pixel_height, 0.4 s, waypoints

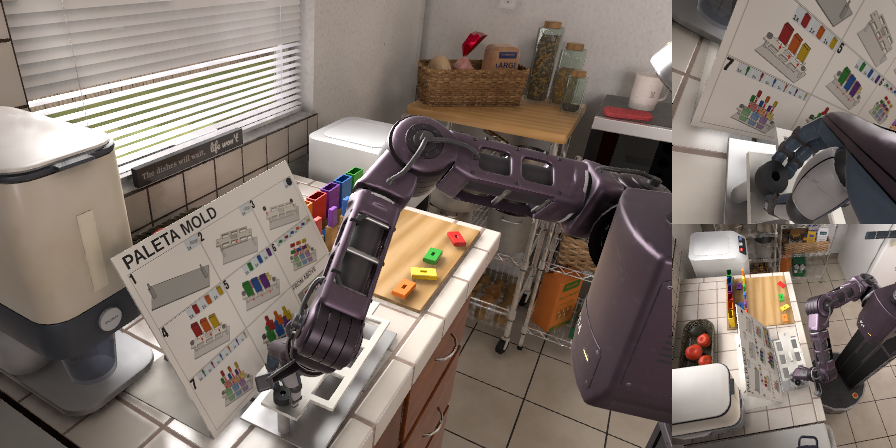R -52 563 525, 0 100 0, -47 0 88, 21, tips 9 21 104, 20 58 105, 5 53 103, -8 33 49, -18 33 44. Base. Camera 643, 2 48 88, 100 -3 0

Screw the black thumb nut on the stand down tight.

R284390079500445500505t501498500i500501500m500504500r500500500l500500500 B500500500
